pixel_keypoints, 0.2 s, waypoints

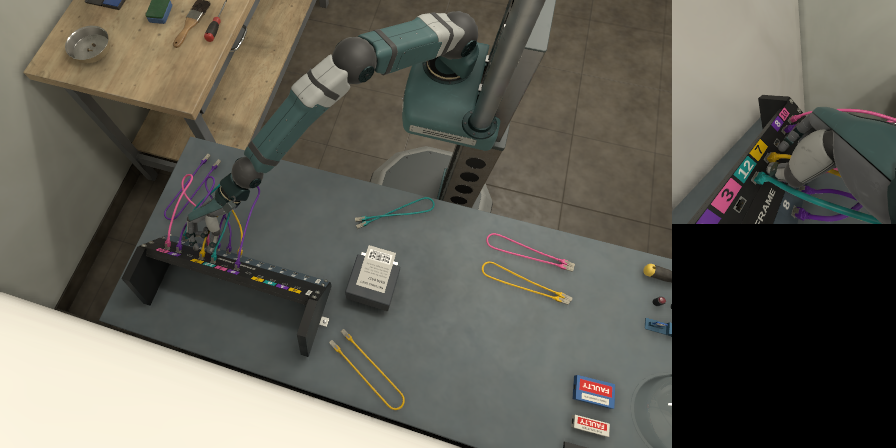R -340 60 1188, -7 94 34, -97 -14 19, 11, tips 16 29 124, 15 67 125, 6 44 72. Base. Camera 2090, -5 -38 -93

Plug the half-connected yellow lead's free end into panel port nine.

R366464492374532491360530493t499494501i500499500m500501507 B500500500
